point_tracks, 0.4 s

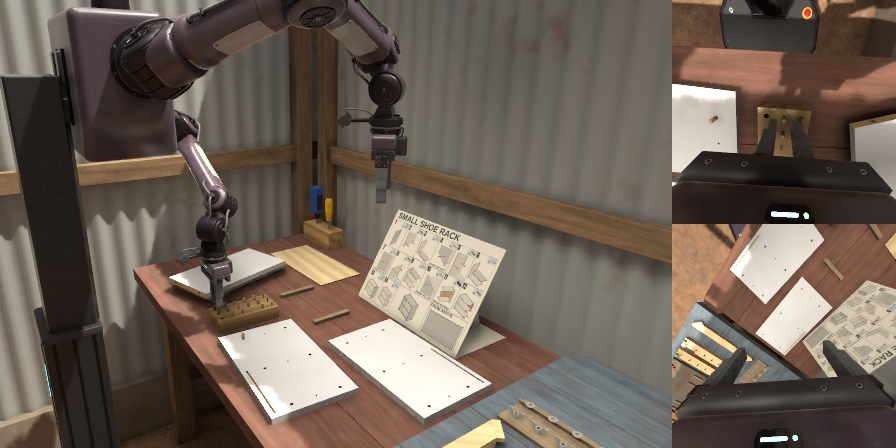R 101 -72 1060, -1 95 31, 17 -31 94, 110. L -329 211 1383, -1 95 31, -53 -27 81, 20. Base. Camera 711, 1 -95 -31
0: (384.6, 132.2, 1.023)
1: (379.8, 196.9, 0.999)
2: (384.9, 182.1, 1.121)
10: (213.3, 259.0, 1.346)
11: (213.9, 296.4, 1.399)
12: (218.7, 302.1, 1.367)
base: (0.000, 0.000, 0.000)

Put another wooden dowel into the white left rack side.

0: (384.5, 132.2, 1.023)
1: (379.7, 196.9, 0.999)
2: (384.8, 182.0, 1.121)
10: (213.5, 260.4, 1.347)
11: (214.1, 297.8, 1.400)
12: (219.0, 303.4, 1.368)
